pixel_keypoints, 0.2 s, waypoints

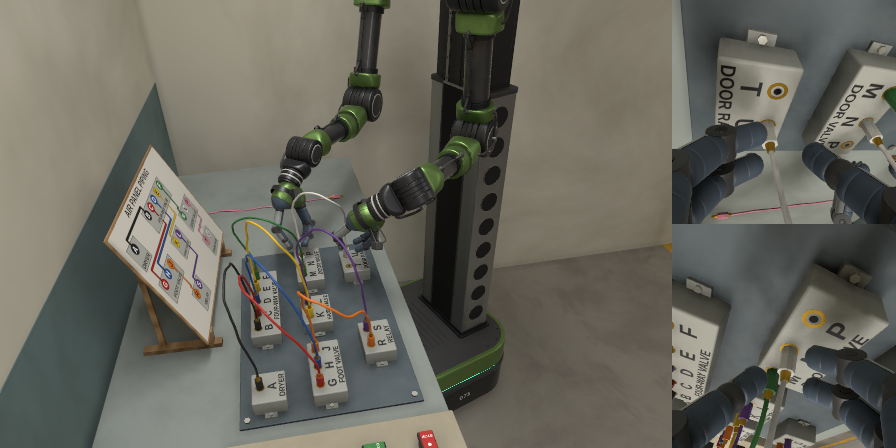R -101 46 1294, 17 98 6, 80 -17 58, 23, tips 0 -20 145, 12 22 146, -12 19 146. L 35 50 1250, -29 55 78, -93 3 -37, 24, tips 0 21 145, 12 -19 146, -12 -20 146. Base. Camera 822, -6 -84 -54

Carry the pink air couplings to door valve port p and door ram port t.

R449450507452520522462515515t500499500i500498500m500500501 L522479461497526459511528456t500500500i500500500m500501500 B500500500
